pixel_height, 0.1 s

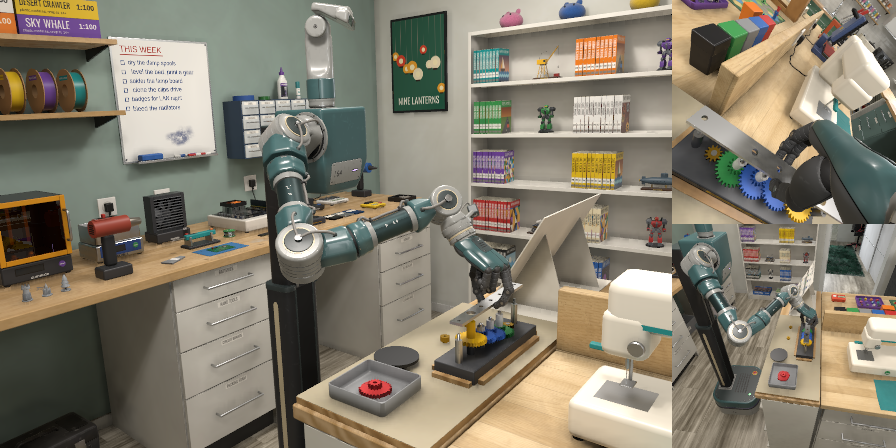R 304 412 1134, -1 100 0, 75 1 -66, 23, tips 15 28 124, 23 67 125, 6 67 125, -10 43 55, -22 41 51. Base. Camera 550, -1 20 98, 100 5 0

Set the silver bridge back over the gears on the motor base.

R489300134500500500485t501514496i499492498m500494497r500500500l500500500 B500500500
